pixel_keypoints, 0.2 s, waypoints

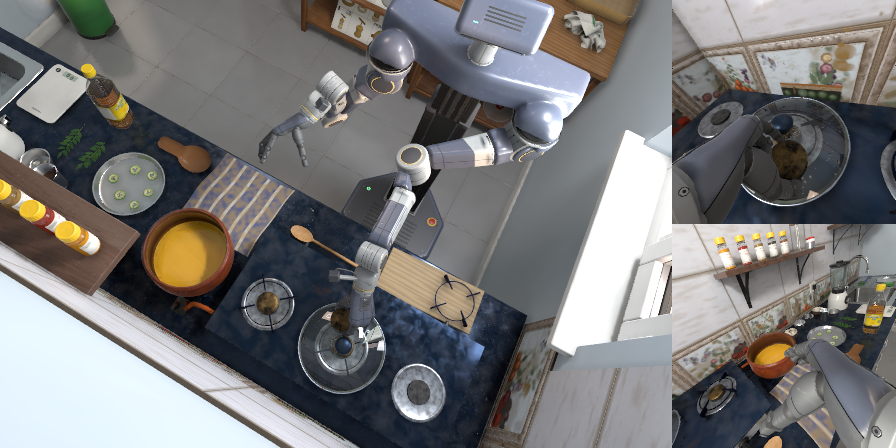R -145 -175 1181, -11 94 33, -99 -8 -11, 96, tips 15 -12 123, 21 106 124, 4 106 125, -13 107 122, -28 104 102. L 18 275 1217, -43 41 80, -24 -91 34, 41, tips 14 -9 124, 15 -84 126, 6 -45 62, -11 -43 56, -22 -42 51. Base. Camera 1386, 7 -35 -93

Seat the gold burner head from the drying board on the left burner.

R451339500468408500427402500 L525626500503630498507654503t502483499i502515499m500500500r500500500l501501501 B502500499
